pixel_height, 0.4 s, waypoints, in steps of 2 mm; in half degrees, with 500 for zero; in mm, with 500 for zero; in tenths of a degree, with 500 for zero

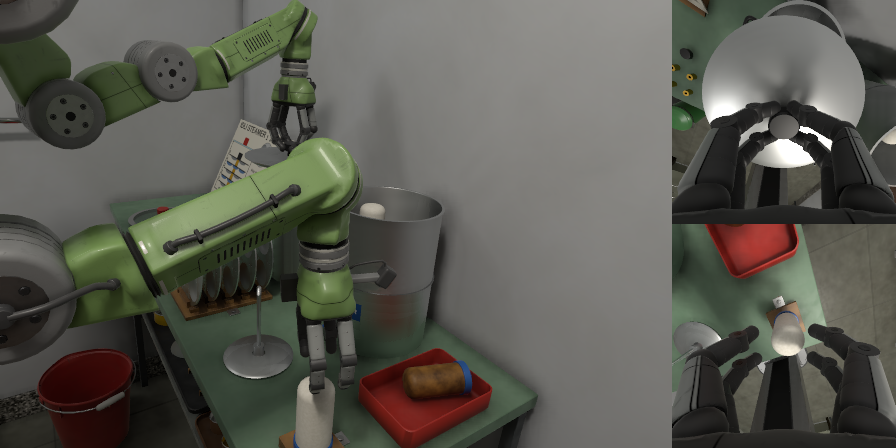R 9 386 488, 5 100 1, 23 0 -97, 54, tips 18 -35 146, 18 35 147, -18 36 146, -18 -36 147. L -87 207 1012, 0 100 0, 89 0 -45, 6, tips 19 10 145, 18 -12 145, -18 -12 145, -18 13 145. Base. Camera 1319, 2 36 93, 100 -6 0

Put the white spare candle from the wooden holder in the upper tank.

R317366465499501506499t500500500i500500500m500501500r500500500 L291144557500500500494t495477487i510535477m510537474r510463475 B500500500
